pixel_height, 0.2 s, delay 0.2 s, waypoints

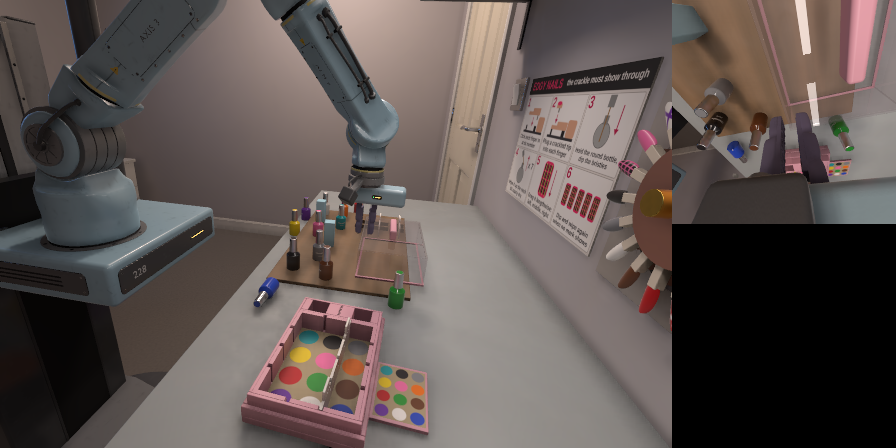R 66 237 612, -1 100 -1, 98 0 -20, 12. Base. Camera 342, 2 36 93, 100 -6 0

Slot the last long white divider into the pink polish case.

R365211104500504499501 B500500500
